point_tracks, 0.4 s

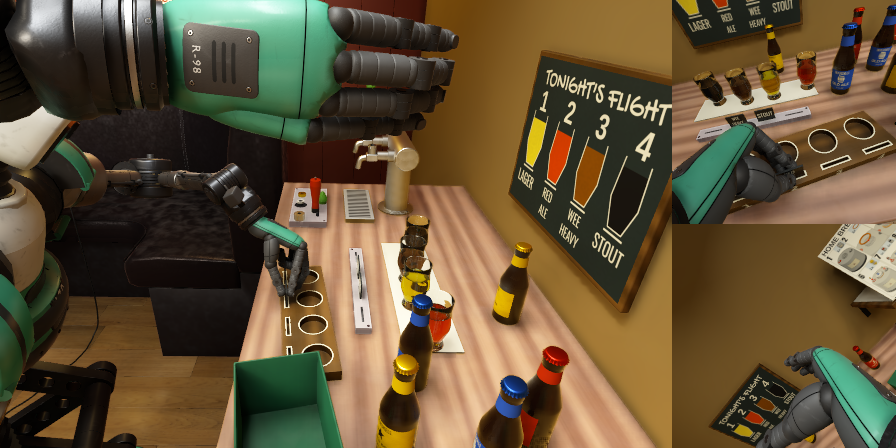R 19 -131 301, 56 -33 76, 82 33 -46, 96, tips 15 -12 123, 21 106 124, 4 106 125, -13 107 122, -28 104 102. L -90 118 784, 3 100 4, -98 4 -18, 1, tips 14 -37 125, 24 -52 126, 6 -53 126, -10 -41 59, -22 -41 53. Base. Camera 509, 3 -89 -46
0: (237.7, 37.3, 0.209)
1: (297.5, 28.2, 0.327)
2: (438.5, 50.1, 0.274)
3: (0.015, -0.012, 0.123)
4: (0.021, 0.106, 0.124)
5: (0.004, 0.106, 0.125)
6: (-0.013, 0.107, 0.122)
7: (-0.028, 0.104, 0.102)
10: (284.1, 222.2, 0.779)
11: (280.8, 287.5, 0.782)
12: (292.1, 286.8, 0.786)
13: (0.014, -0.037, 0.125)
14: (0.024, -0.052, 0.126)
15: (0.006, -0.053, 0.126)
16: (-0.010, -0.041, 0.059)
17: (-0.022, -0.041, 0.053)
base: (0.000, 0.000, 0.000)

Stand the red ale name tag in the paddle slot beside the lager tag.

10: (284.2, 222.3, 0.779)
11: (278.0, 287.9, 0.781)
12: (295.1, 286.7, 0.787)
13: (0.014, -0.030, 0.125)
14: (0.023, -0.060, 0.126)
15: (0.006, -0.060, 0.125)
16: (-0.010, -0.040, 0.060)
17: (-0.022, -0.041, 0.054)
